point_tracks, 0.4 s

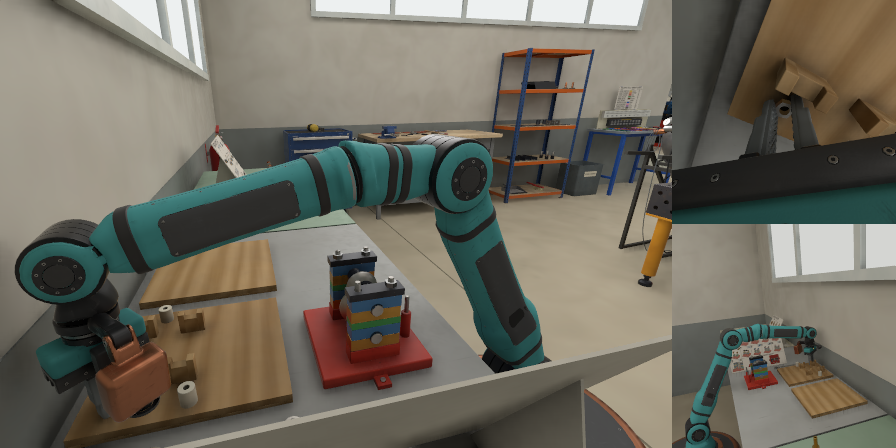R -318 254 493, 1 94 34, 57 -28 77, 16. Base. Camera 1282, -1 -94 -34
0: (91.5, 330.4, 0.452)
1: (98.7, 409.3, 0.479)
2: (125.7, 392.1, 0.507)
base: (0.000, 0.000, 0.000)

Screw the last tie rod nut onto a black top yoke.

0: (113.1, 300.2, 0.447)
1: (125.6, 378.1, 0.480)
2: (139.6, 369.0, 0.496)
